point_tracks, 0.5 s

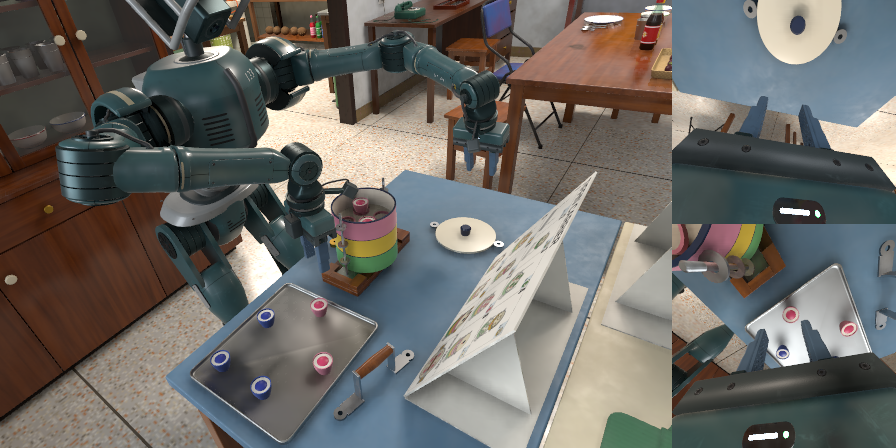R -38 68 837, 11 81 57, 53 44 -72, 47. L 345 -135 1008, 26 66 71, -79 -27 54, 44. Base. Camera 667, -11 -81 -57
0: (306.5, 206.6, 0.768)
1: (307.2, 249.1, 0.861)
2: (324.3, 266.1, 0.812)
10: (479.5, 124.7, 0.923)
11: (467.4, 163.5, 1.025)
12: (493.9, 169.0, 0.990)
base: (0.000, 0.000, 0.000)

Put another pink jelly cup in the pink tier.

0: (307.1, 242.5, 0.792)
1: (308.6, 279.8, 0.886)
2: (322.9, 299.1, 0.836)
10: (479.5, 124.6, 0.923)
11: (467.4, 163.3, 1.025)
12: (493.9, 168.8, 0.990)
